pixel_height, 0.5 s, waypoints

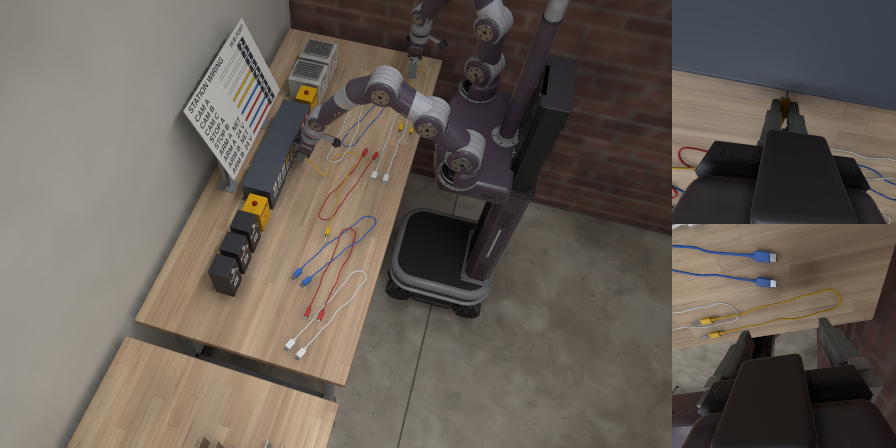R 292 1416 1560, 0 100 0, 29 0 96, 94. L -119 1491 1194, -31 95 9, 29 0 96, 13. Base. Camera 1551, 0 85 53, 100 0 0

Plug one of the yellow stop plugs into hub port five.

R414065136 L296155061501500502487 B500500500
